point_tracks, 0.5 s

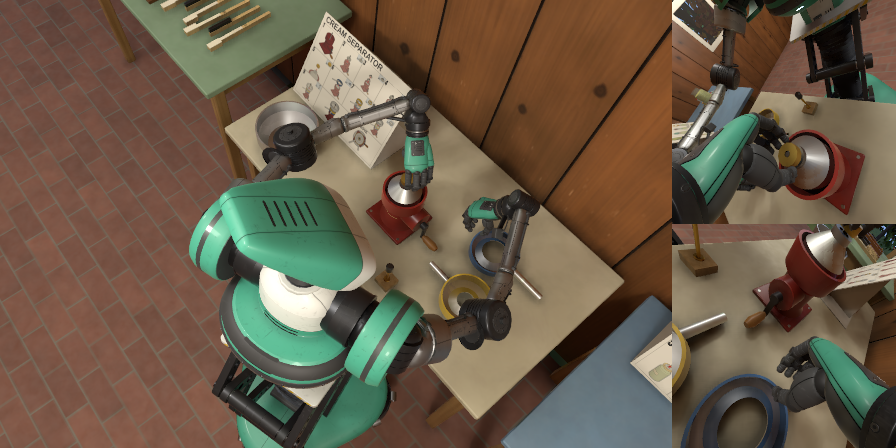R 414 17 1598, 12 54 83, -80 -44 41, 21, tips 15 29 124, 21 65 126, 4 65 125, -13 66 122, -28 68 109. L 200 -129 1500, 2 44 90, -4 -89 45, 37, tips 14 -22 124, 21 -76 125, 4 -73 125, -13 -70 121, -27 -72 110. Base. Camera 1502, 1 -45 -89
0: (480.1, 205.5, 1.499)
1: (482.6, 232.0, 1.590)
2: (469.8, 225.7, 1.607)
3: (0.015, 0.029, 0.124)
4: (0.021, 0.065, 0.126)
5: (0.004, 0.065, 0.125)
6: (-0.013, 0.066, 0.122)
7: (-0.028, 0.068, 0.109)
10: (412.3, 151.6, 1.392)
11: (406.6, 167.3, 1.512)
12: (408.7, 185.2, 1.487)
13: (0.014, -0.022, 0.124)
14: (0.021, -0.076, 0.125)
15: (0.004, -0.073, 0.125)
16: (-0.013, -0.070, 0.121)
17: (-0.027, -0.072, 0.110)
base: (0.000, 0.000, 0.000)

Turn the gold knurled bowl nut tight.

0: (480.0, 205.5, 1.499)
1: (482.5, 231.9, 1.590)
2: (469.7, 225.7, 1.607)
10: (412.8, 151.9, 1.392)
11: (397.7, 170.7, 1.507)
12: (416.7, 181.0, 1.493)
13: (0.015, -0.019, 0.124)
14: (0.021, -0.075, 0.125)
15: (0.004, -0.075, 0.125)
16: (-0.013, -0.075, 0.121)
17: (-0.027, -0.076, 0.110)
